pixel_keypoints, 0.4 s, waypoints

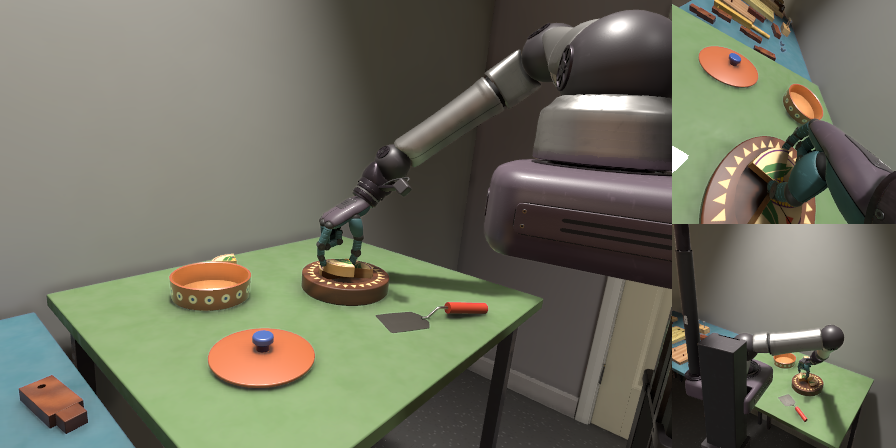R 3 75 882, -8 97 22, -93 1 -37, 33, tips 15 14 124, 15 78 125, 6 45 62, -10 43 56, -22 41 51. Base. Camera 354, 7 -97 -24

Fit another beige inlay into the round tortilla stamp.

R504476506508559502492560509t501515498i502485498m500500500r500500500l500500500
